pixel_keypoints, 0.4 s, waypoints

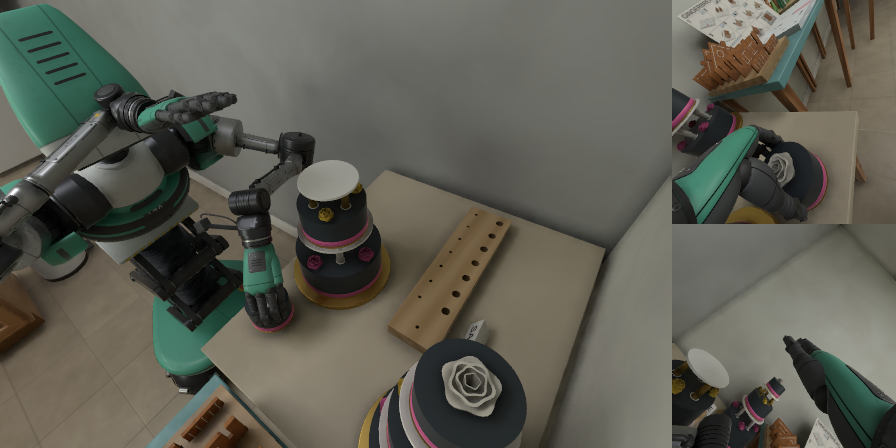R -201 -123 560, 67 74 7, 57 -44 -70, 29, tips 56 104 74, 27 143 96, 4 153 102, -18 145 97, -40 120 88. L -153 167 719, 10 69 72, -11 -71 69, 85, tips 15 4 125, 21 -96 126, 4 -97 126, -12 -92 122, -28 -95 107. Base. Camera 678, -11 -69 -71

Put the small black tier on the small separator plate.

R331309501378402498386378504t500500499i500501500m500500500r500500500l499502497 L413562498430586491428640503t500485502i500509501m500504500r500502499l500499500 B500500500
